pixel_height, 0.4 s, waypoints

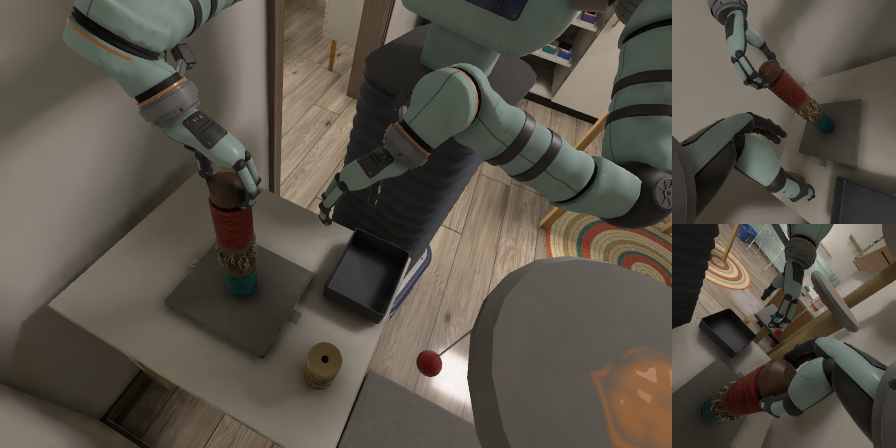R -93 364 321, 0 100 0, 90 0 -43, 46, tips 13 10 104, 18 68 105, 3 68 106. L 80 399 337, 0 100 0, 89 0 46, 70, tips 13 2 105, 18 -81 105, 4 -80 105. Base. Camera 672, 12 79 60, 99 -15 0

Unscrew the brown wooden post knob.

R227187308500524500506t500496500i501504500m500502500 L349206273500500500501t500500499i500500499m500500499 B500500500
